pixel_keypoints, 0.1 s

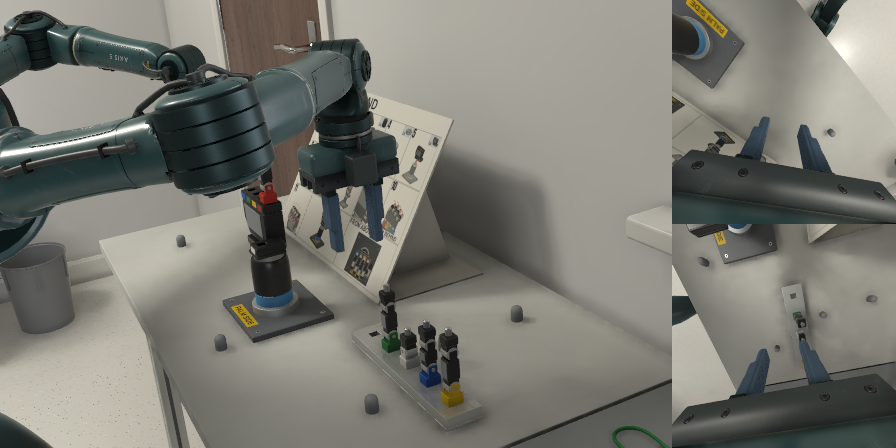R 25 14 1004, 11 93 36, 90 -25 36, 42. L -227 -61 1387, 10 93 35, -81 -13 57, 40. Base. Camera 567, -10 -93 -36

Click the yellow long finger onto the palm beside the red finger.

R538406468525559468569539469 L355343500
